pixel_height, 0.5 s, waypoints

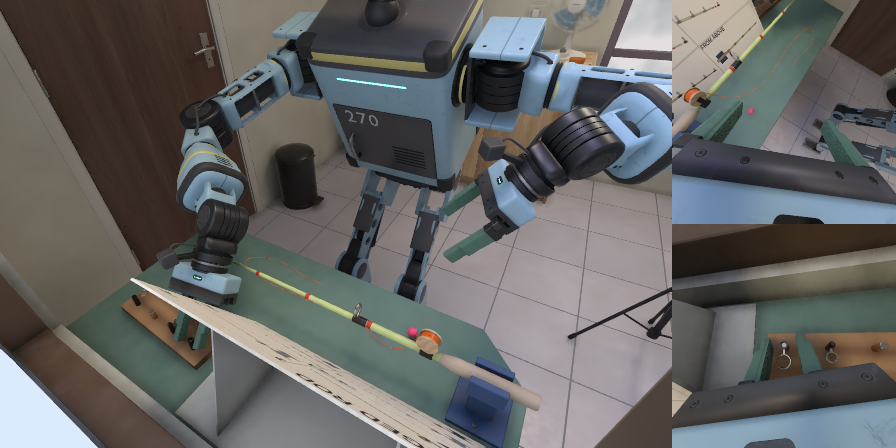R -280 521 368, -29 72 -64, -92 -1 40, 32. L 169 373 454, -66 74 12, 20 1 98, 110. Base. Camera 562, -3 61 79, 100 5 0

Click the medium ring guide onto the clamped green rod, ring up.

R189339037500500500468 L451228189 B500500500
